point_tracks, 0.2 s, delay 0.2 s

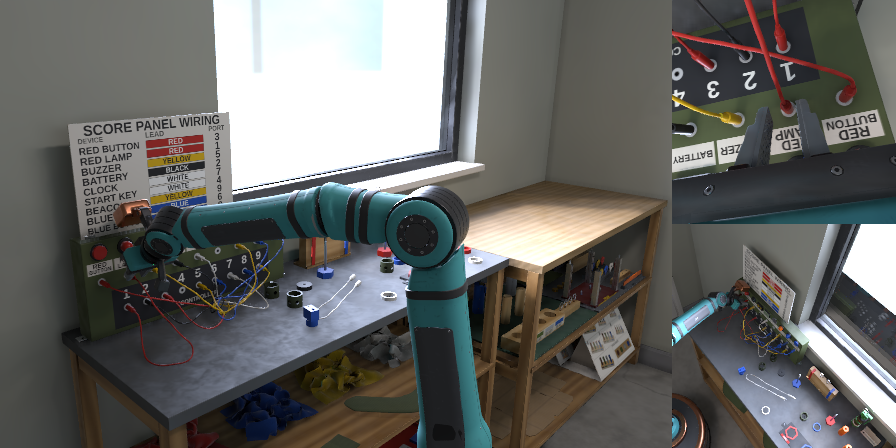R -466 114 1386, -56 45 70, -70 19 -68, 25. Camera 1508, 1 -96 -28
0: (152.9, 250.8, 1.302)
1: (144.1, 269.7, 1.402)
2: (126.0, 274.5, 1.371)

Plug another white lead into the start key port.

0: (190.6, 247.8, 1.265)
1: (187.5, 265.4, 1.373)
2: (168.2, 269.0, 1.350)
